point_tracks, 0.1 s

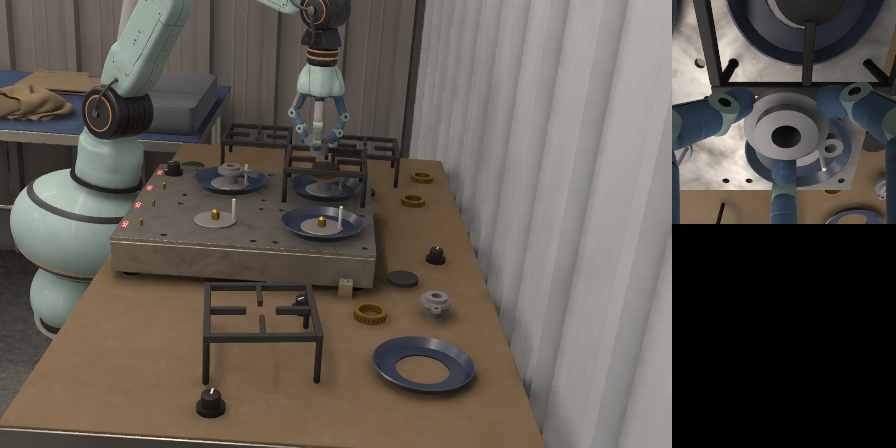R -37 -169 1602, -7 92 38, 86 25 -45, 45, tips 0 -29 146, 26 15 146, -29 17 146. Base. Camera 659, 7 -93 -37
0: (320.2, 77.7, 1.557)
1: (302.6, 134.5, 1.617)
2: (330.6, 141.1, 1.588)
3: (0.000, -0.029, 0.146)
4: (0.026, 0.015, 0.146)
5: (-0.029, 0.017, 0.146)
base: (0.000, 0.000, 0.000)

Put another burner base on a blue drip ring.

0: (324.2, 87.8, 1.496)
1: (307.8, 148.2, 1.547)
2: (333.0, 152.0, 1.535)
3: (0.000, -0.017, 0.142)
4: (0.009, 0.007, 0.139)
5: (-0.011, 0.007, 0.140)
